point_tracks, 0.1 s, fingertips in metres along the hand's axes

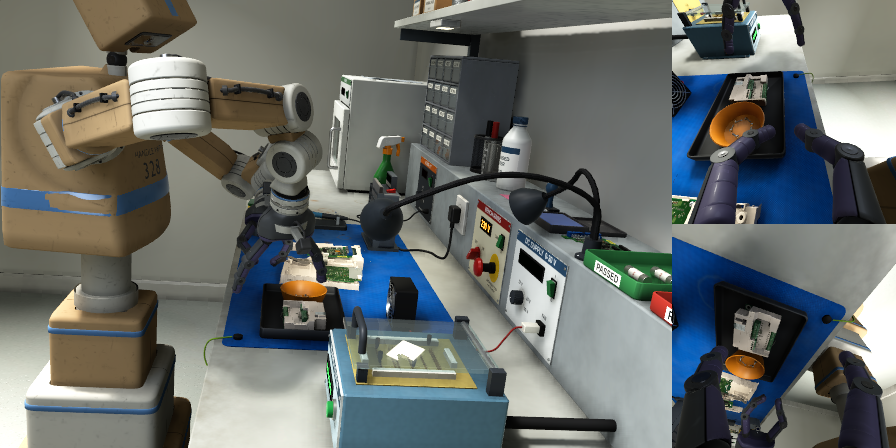R -93 95 1088, -14 83 54, -93 8 -36, 126, tips 0 -74 146, 0 74 147. L -140 69 1276, 3 73 -68, -99 -6 -10, 21, tips 0 20 146, 0 -18 146. Camera 469, 8 -96 -25
0: (286.2, 219.9, 1.023)
1: (320.1, 274.6, 1.114)
2: (236.4, 284.6, 1.061)
3 thumb: (0.000, -0.074, 0.146)
4 index: (0.000, 0.074, 0.147)
10: (266.6, 214.2, 1.358)
11: (253.4, 257.6, 1.274)
12: (274.4, 258.7, 1.278)
13 thumb: (0.000, 0.020, 0.146)
14 index: (0.000, -0.018, 0.146)

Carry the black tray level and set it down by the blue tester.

0: (295.0, 223.8, 1.049)
1: (329.9, 278.1, 1.136)
2: (246.2, 281.6, 1.100)
10: (266.7, 214.3, 1.358)
11: (252.3, 257.6, 1.274)
12: (275.6, 258.8, 1.279)
13 thumb: (0.000, 0.021, 0.146)
14 index: (0.000, -0.021, 0.147)
